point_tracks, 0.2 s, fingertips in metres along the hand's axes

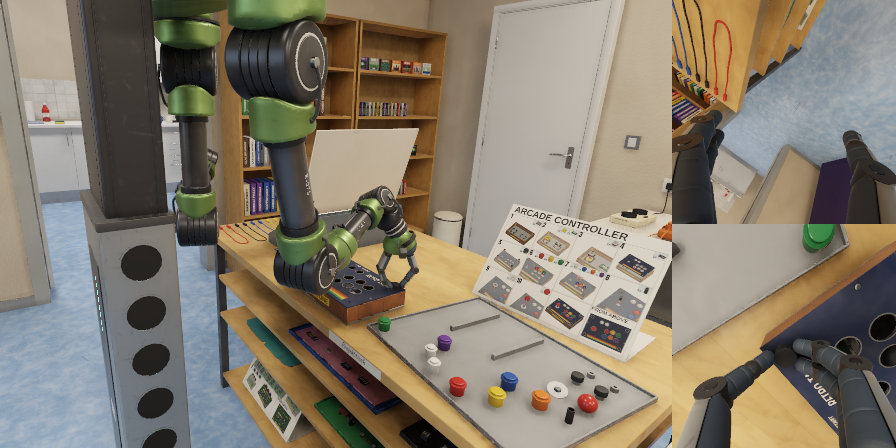R 165 162 1173, -5 96 28, -100 -3 -7, 20, tips 0 -19 144, 12 18 146, -12 19 146. L -501 -23 1463, -20 64 74, -51 58 -63, 126, tips 0 75 145, 12 -74 147, -12 -74 147. Base. Camera 1366, 4 -96 -29
0: (398.9, 240.5, 1.139)
1: (402.1, 281.9, 1.174)
2: (387.7, 281.6, 1.171)
3 thumb: (0.000, -0.019, 0.144)
4 index: (0.012, 0.018, 0.146)
5 middle: (-0.012, 0.019, 0.146)
10: (187.1, 192.0, 1.374)
11: (173.2, 228.7, 1.417)
12: (204.2, 204.4, 1.510)
13 thumb: (0.000, 0.075, 0.145)
14 index: (0.012, -0.074, 0.147)
15 middle: (-0.012, -0.074, 0.147)
base: (0.000, 0.000, 0.000)

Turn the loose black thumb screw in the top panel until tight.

0: (398.9, 240.5, 1.139)
1: (400.2, 280.0, 1.185)
2: (390.0, 283.3, 1.162)
3 thumb: (0.000, -0.018, 0.144)
4 index: (0.012, 0.017, 0.146)
5 middle: (-0.012, 0.018, 0.146)
10: (187.2, 192.1, 1.374)
11: (173.2, 228.7, 1.417)
12: (204.3, 204.5, 1.510)
